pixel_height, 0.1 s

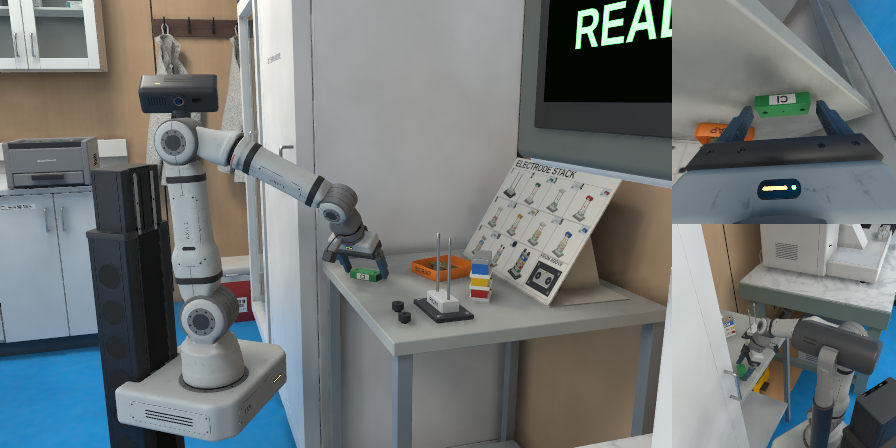R 66 408 1350, 29 82 49, -85 -1 53, 92. Base. Camera 430, 0 21 98, 100 2 0

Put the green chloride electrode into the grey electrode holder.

R365269021500500500470 B500500500
